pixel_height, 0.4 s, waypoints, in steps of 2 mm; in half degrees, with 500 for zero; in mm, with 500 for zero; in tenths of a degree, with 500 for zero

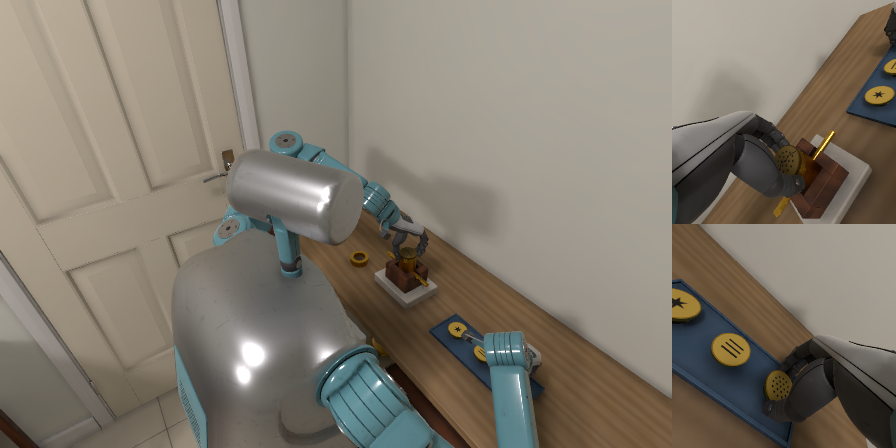R 382 826 518, 0 100 0, 86 0 50, 44, tips 15 17 124, 21 75 125, 4 76 125. L 181 721 840, 0 100 0, -96 0 -30, 46, tips 15 -18 125, 21 -79 125, 4 -79 125. Base. Camera 1676, -2 59 81, 100 3 0

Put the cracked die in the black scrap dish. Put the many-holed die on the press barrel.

R513376426500500500485t501508499i500494499m500498500 L407252479500500500482t501493499i500507500m500504500 B500500500
